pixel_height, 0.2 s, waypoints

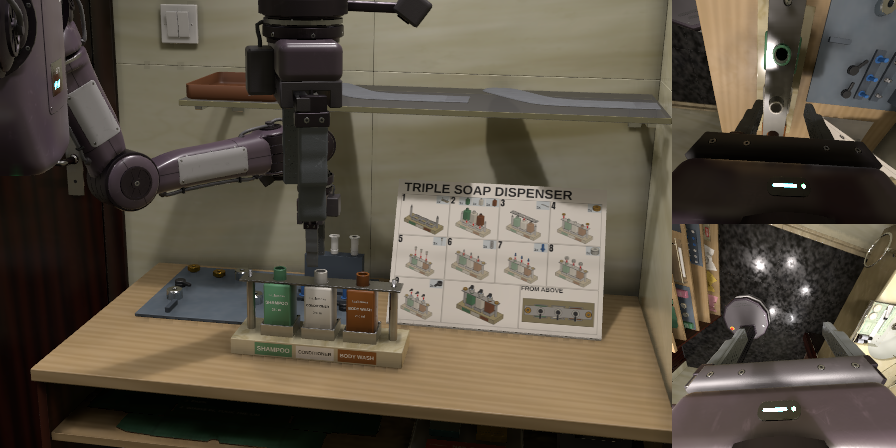R -26 185 756, 0 100 0, 15 0 -99, 110. L -34 535 1660, 1 100 1, 15 -2 99, 59. Base. Camera 721, 0 28 96, 100 -1 0

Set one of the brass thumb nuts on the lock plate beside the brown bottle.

R302185536500500500500 L290240186505475492497 B500500500
